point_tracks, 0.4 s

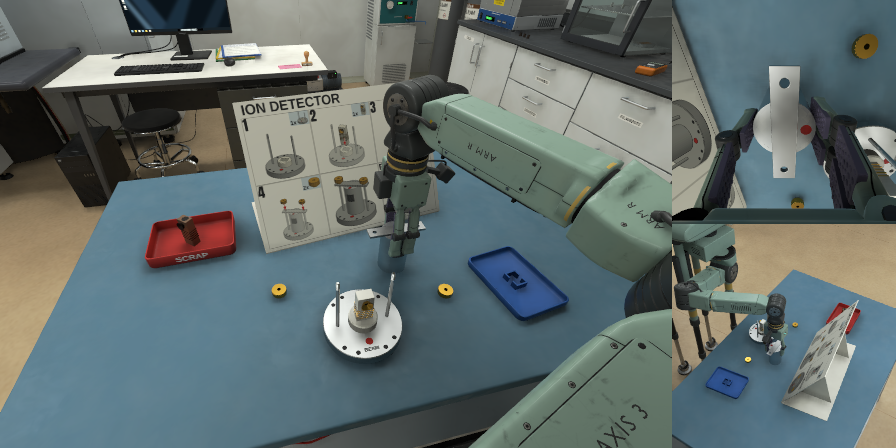R 111 21 618, 0 77 64, 22 63 -75, 54. Base. Head -9 40. Camera 490, 0 -77 -64
0: (402.8, 179.7, 0.540)
1: (387.6, 221.8, 0.645)
2: (401.5, 247.4, 0.590)
base: (0.000, 0.000, 0.000)
head: (-0.151, 0.699)

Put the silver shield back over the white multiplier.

0: (404.4, 170.2, 0.529)
1: (389.4, 216.1, 0.630)
2: (401.8, 238.2, 0.582)
head: (-0.149, 0.699)
